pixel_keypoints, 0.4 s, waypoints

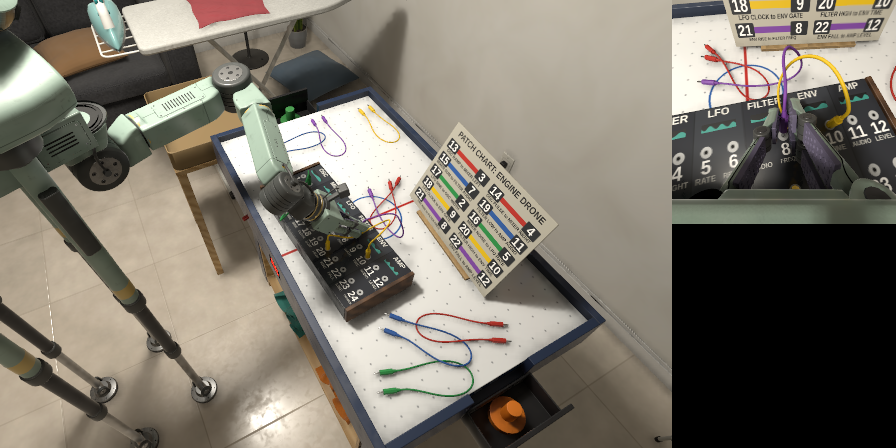R 51 6 1035, 66 27 70, 32 74 -59, 11. Base. Camera 1660, 0 -63 -78

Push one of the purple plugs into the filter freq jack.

R492471489515497497519508501 B500500500
